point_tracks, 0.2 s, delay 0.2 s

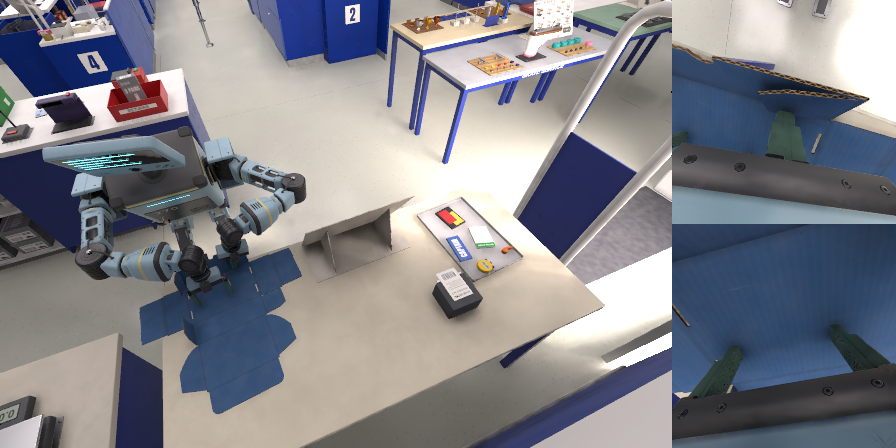R -459 274 1173, 13 75 64, 89 -37 25, 110. L -407 162 1239, -17 66 73, 89 -22 40, 0. Base. Camera 1065, -5 -64 -76
0: (201.0, 274.8, 1.096)
1: (196.7, 302.7, 1.157)
2: (230.7, 288.0, 1.190)
10: (231.0, 245.3, 1.151)
11: (235.9, 262.7, 1.244)
12: (230.8, 264.1, 1.235)
base: (0.000, 0.000, 0.000)

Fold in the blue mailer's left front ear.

0: (202.5, 277.1, 1.106)
1: (198.0, 304.4, 1.168)
2: (231.7, 289.9, 1.201)
10: (250.5, 242.4, 1.148)
11: (252.8, 263.4, 1.229)
12: (247.7, 264.6, 1.220)
